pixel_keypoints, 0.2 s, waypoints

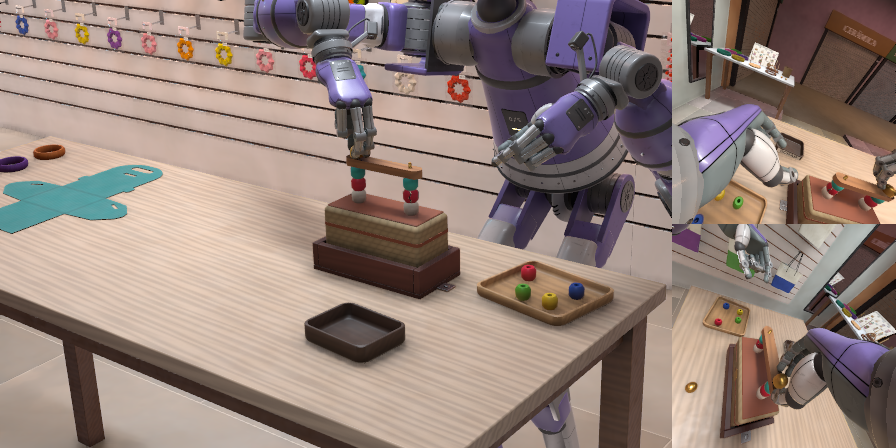R 33 -124 1774, 5 93 37, 29 34 -89, 28, tips 15 25 124, 24 68 125, 6 69 125, -10 40 65. L 244 -103 1632, -75 48 45, 30 -36 88, 22, tips 15 -21 125, 15 -73 125, 6 -44 74, -10 -40 66. Base. Camera 736, -5 -93 -36

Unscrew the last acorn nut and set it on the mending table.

R516272500528377497513388502t500501499i500499500m500499500r500500500 L734329501668389499664400501t500500500i500500500m500500499r500500500 B500500500
